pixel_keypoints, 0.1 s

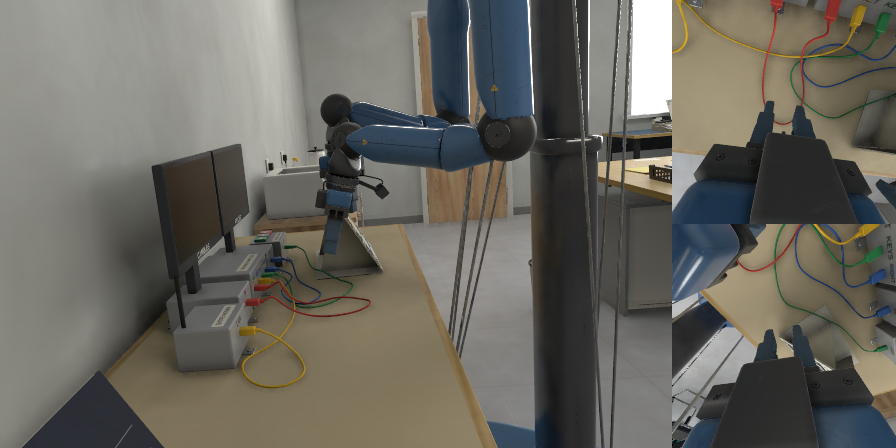R 22 -39 1261, 9 98 20, -91 0 42, 26. L -11 46 1138, -17 96 21, 3 -20 98, 29. Base. Camera 411, -9 -98 -20

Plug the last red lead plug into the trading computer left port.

done
